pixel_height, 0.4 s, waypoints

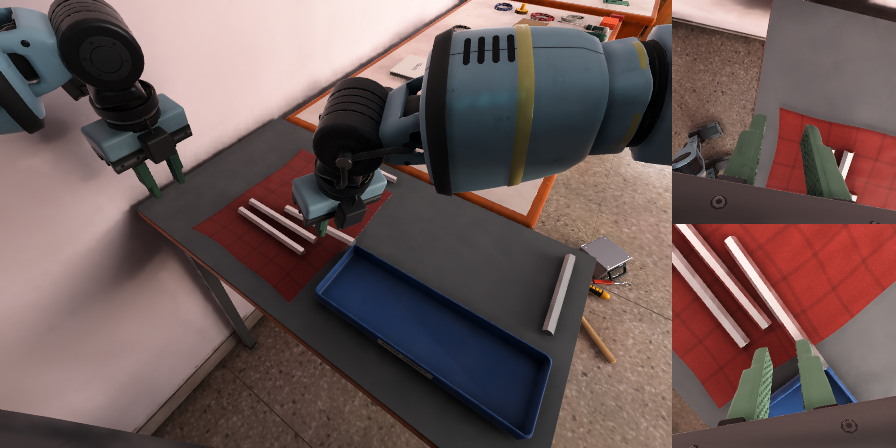R -9 373 311, -13 97 22, 89 2 45, 22. L -267 330 362, -11 99 8, 62 1 79, 31. Base. Head 8 50. Camera 440, 0 77 64, 100 0 0

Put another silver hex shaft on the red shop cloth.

R426248062499555499503 L165181110
